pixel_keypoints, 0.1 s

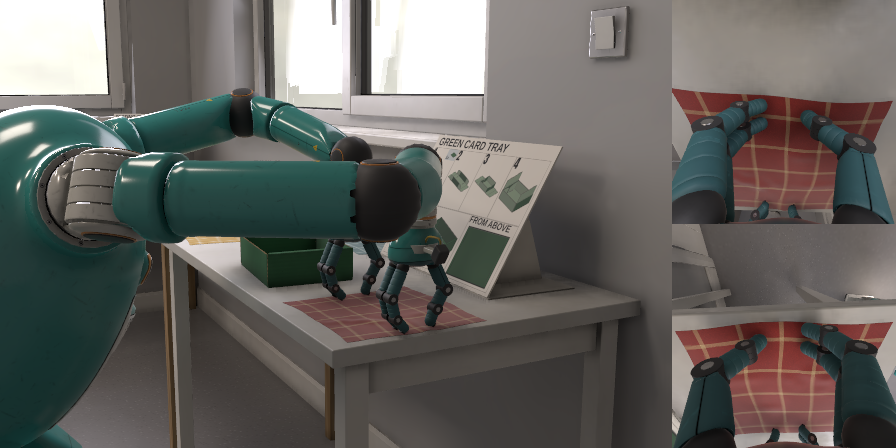R 122 147 1204, 0 99 17, -90 7 -43, 37, tips 0 -28 145, 12 27 146, -12 26 147. L 28 115 1394, 1 99 17, 90 -8 43, 37, tips 0 27 145, 12 -26 146, -12 -26 147. Base. Camera 365, -1 -99 -17

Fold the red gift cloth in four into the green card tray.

R580529500592640499565646502t500504500i500496500m500495500 L515498500527594499503599502t500495500i500505500m500505500 B500500500
